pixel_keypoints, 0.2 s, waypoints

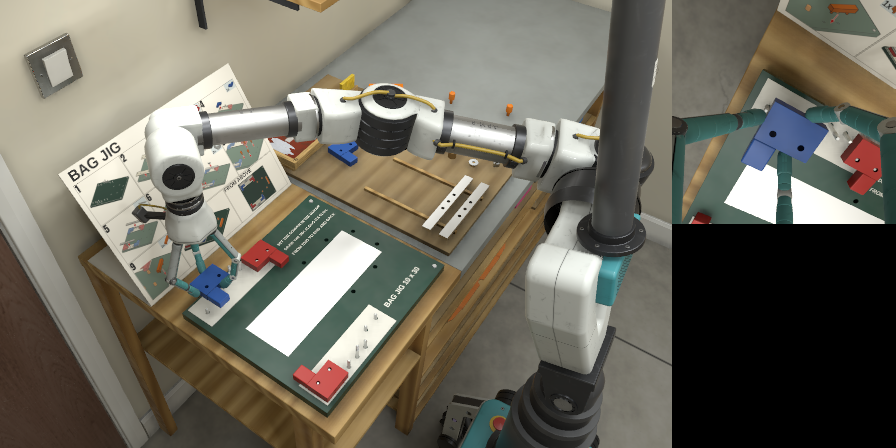R -235 105 1157, 2 68 73, 59 -60 54, 44, tips 0 -26 198, 26 16 199, -25 15 199. Base. Camera 1004, -1 -68 -73

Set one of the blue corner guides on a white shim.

R357541511358616514378590507t500507499i484495496m516495495 B500500500
